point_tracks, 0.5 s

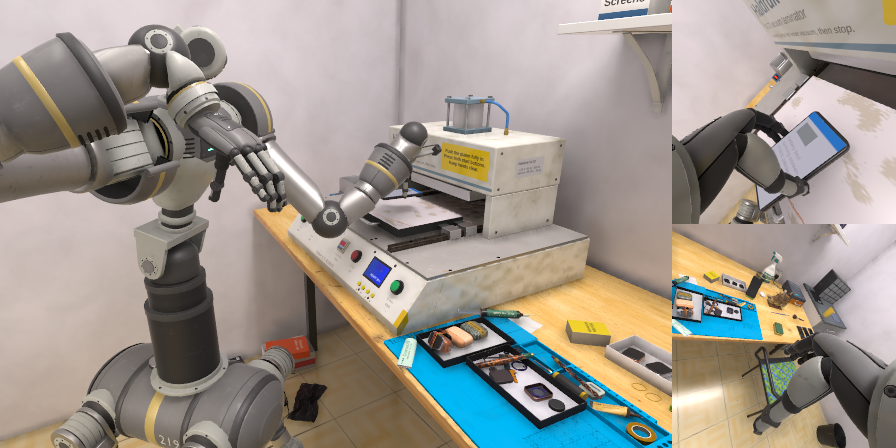R -118 -34 583, 3 94 34, 93 10 -34, 81, tips 13 -10 103, 18 89 104, 3 90 105, -11 90 102, -24 88 86. L 182 -96 1300, 2 94 35, 35 32 -88, 60, tips 13 -1 105, 20 -74 106, 5 -74 105, -8 -35 47, -18 -35 43. Camera 1333, -2 -94 -34
0: (236.2, 102.4, 0.543)
1: (213.2, 193.9, 0.600)
2: (279.5, 199.8, 0.566)
3: (0.013, -0.010, 0.103)
4: (0.018, 0.089, 0.104)
5: (0.003, 0.090, 0.105)
6: (-0.011, 0.090, 0.102)
7: (-0.024, 0.088, 0.086)
10: (398.4, 149.4, 1.258)
11: (403.9, 193.8, 1.265)
12: (391.0, 186.8, 1.335)
13: (0.013, -0.001, 0.105)
14: (0.020, -0.074, 0.106)
15: (0.005, -0.074, 0.105)
16: (-0.008, -0.035, 0.047)
17: (-0.018, -0.035, 0.043)

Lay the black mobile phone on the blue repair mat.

0: (235.9, 102.4, 0.543)
1: (213.0, 194.0, 0.600)
2: (279.3, 199.8, 0.566)
10: (406.8, 160.5, 1.150)
11: (408.1, 208.4, 1.161)
12: (403.3, 201.1, 1.222)
13: (0.015, -0.036, 0.099)
14: (0.019, -0.058, 0.104)
15: (0.004, -0.056, 0.102)
16: (-0.009, -0.035, 0.047)
